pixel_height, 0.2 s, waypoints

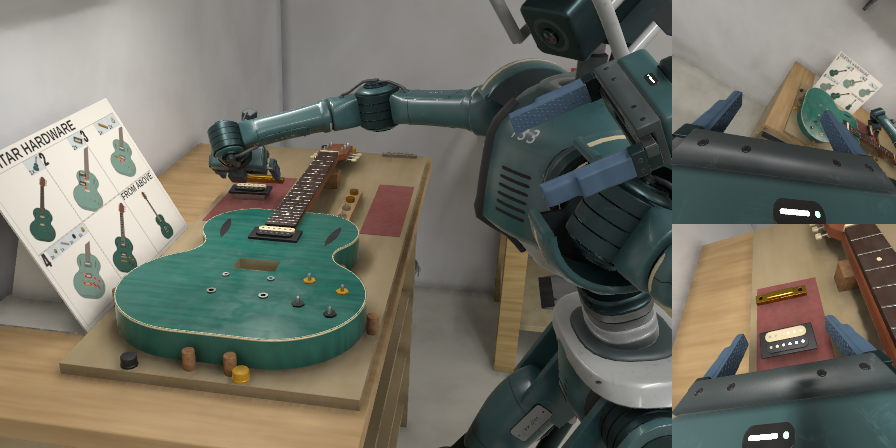R -183 541 1540, 11 60 79, 99 0 -14, 108. L 183 205 645, -88 46 8, -4 -24 97, 110. Base. Camera 616, 0 39 92, 100 -1 0

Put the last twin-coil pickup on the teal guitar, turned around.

R249175070499500500500 L538151411 B500500500
